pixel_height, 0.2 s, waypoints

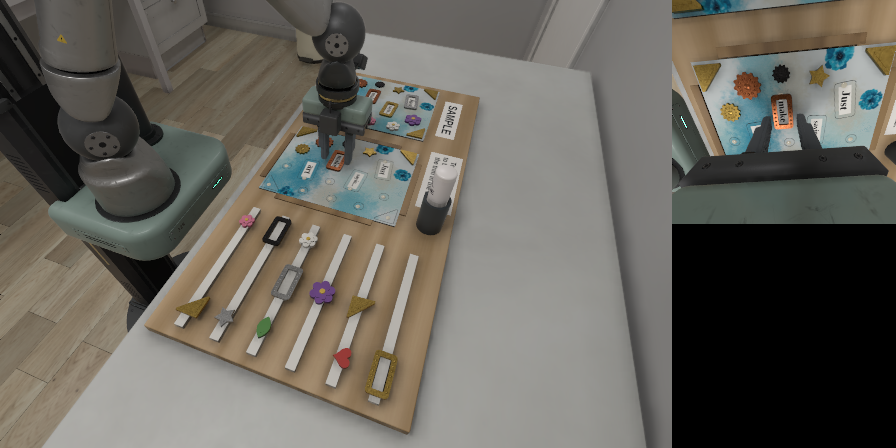R 8 457 539, 0 100 0, 94 0 -34, 36. Camera 503, 1 78 63, 100 -1 0

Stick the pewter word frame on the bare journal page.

R331160058500500500503
